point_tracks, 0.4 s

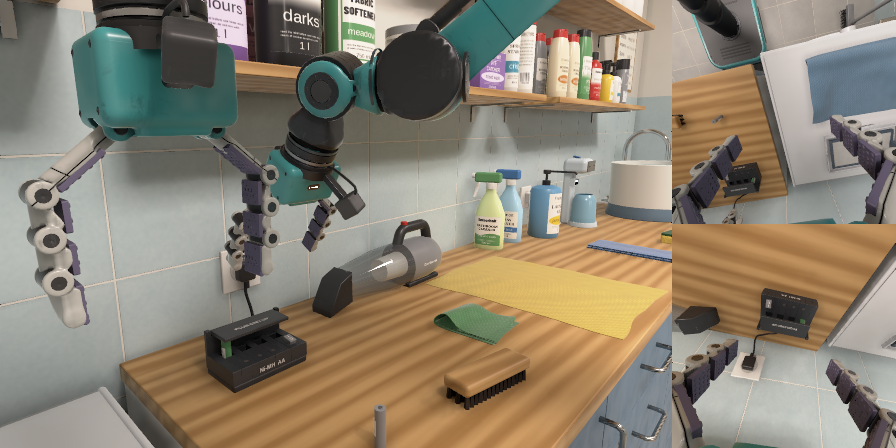R -89 44 628, -33 77 54, -73 15 -67, 116. L -106 47 302, 2 98 20, -72 15 -67, 116. Camera 362, -2 -98 -20
0: (296.8, 184.8, 0.564)
1: (309.2, 245.6, 0.674)
2: (229.8, 264.6, 0.583)
10: (161.3, 110.9, 0.278)
11: (65.1, 322.9, 0.256)
12: (261.9, 270.4, 0.348)

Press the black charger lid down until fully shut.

done
